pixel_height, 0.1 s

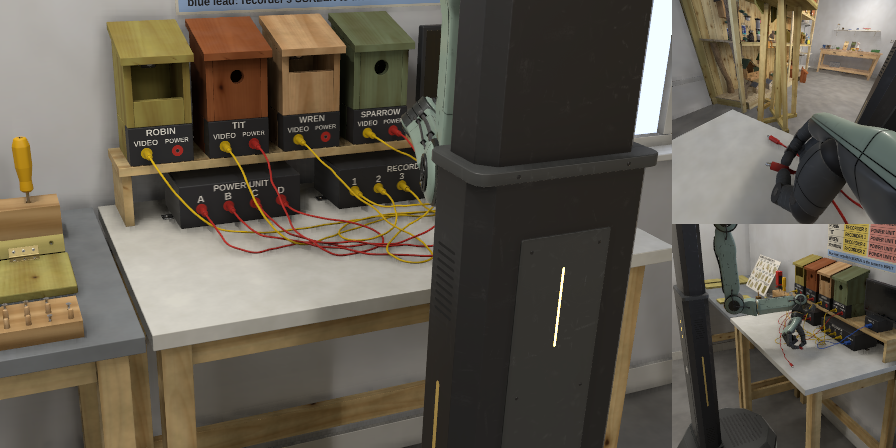R 350 586 1536, 42 86 29, 57 0 -82, 0, tips 22 41 128, 25 66 130, 8 53 76, -13 50 68. Base. Camera 630, 1 36 93, 100 -1 0

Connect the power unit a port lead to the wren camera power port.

R514217053500494500501t501508497i501494497m500501499r500501499 B500500500
